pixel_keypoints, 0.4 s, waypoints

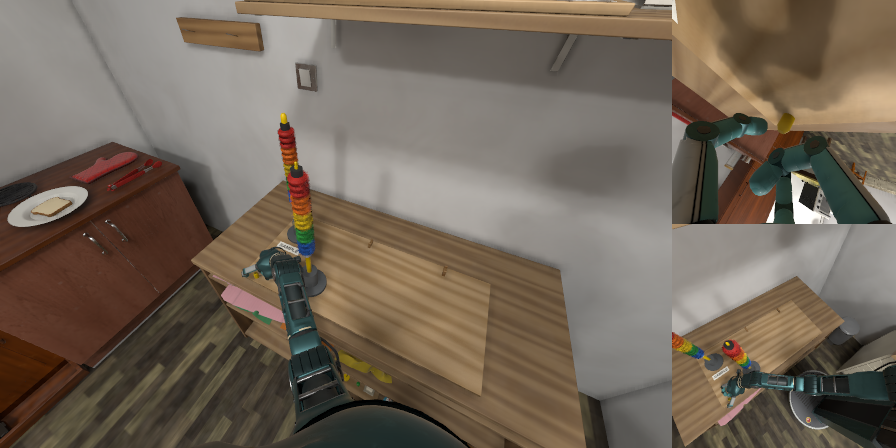R -274 170 867, -64 41 65, -11 79 -61, 41, tips 0 -30 144, -19 -11 99, -31 18 153. Base. Head 23 45. Camera 772, 0 -71 -70

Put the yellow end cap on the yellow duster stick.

R439561521426566519420588520i500500500m500500500 B500500500
